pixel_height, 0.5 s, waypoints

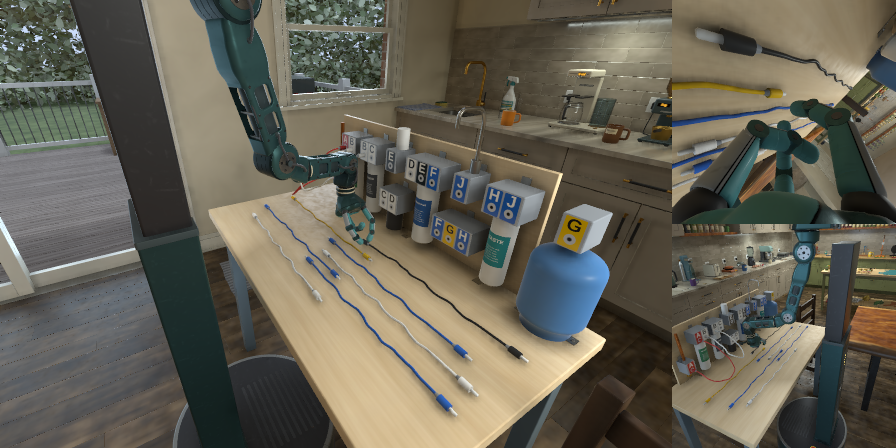R 83 521 890, 36 72 -60, 37 -70 -62, 27, tips 0 29 107, 15 9 153, -16 9 152. Base. Camera 579, 0 46 89, 100 0 0

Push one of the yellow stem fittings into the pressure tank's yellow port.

R363253009500500500500i500500500m500500500 B500500500
